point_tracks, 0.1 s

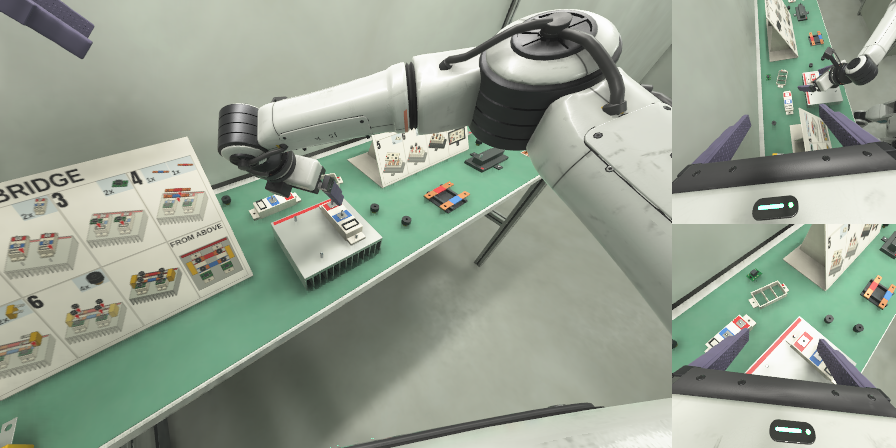R -57 -75 555, 23 14 96, 92 28 -26, 127. L -344 -255 320, 51 29 81, 55 61 -57, 128. Base. Camera 472, 0 -68 -73
0: (289.0, 172.8, 0.440)
1: (283.0, 183.1, 0.575)
2: (340.1, 198.9, 0.536)
10: (-102.4, -88.8, 0.223)
11: (73.1, 42.0, 0.278)
12: (79.4, 23.9, 0.362)
base: (0.000, 0.000, 0.000)

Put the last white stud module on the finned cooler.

0: (286.4, 172.2, 0.446)
1: (274.4, 184.0, 0.575)
2: (334.4, 193.5, 0.552)
10: (-102.7, -89.2, 0.222)
11: (73.1, 41.8, 0.278)
12: (79.3, 23.7, 0.361)
